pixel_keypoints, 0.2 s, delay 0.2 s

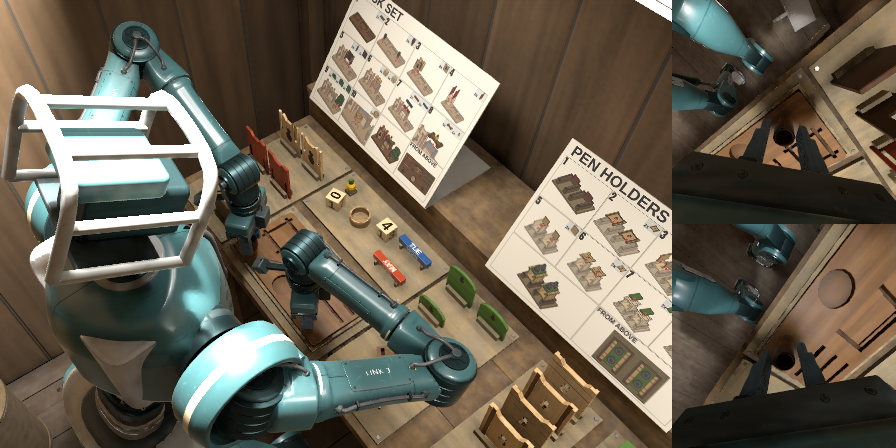R -53 173 1289, 1 60 80, 6 -80 60, 36. L -177 36 1390, 1 61 79, 27 -76 59, 36. Base. Camera 1191, -1 -60 -80

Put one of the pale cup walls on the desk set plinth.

R477570464482640466476603467 L417428491425470492423501491 B500500500
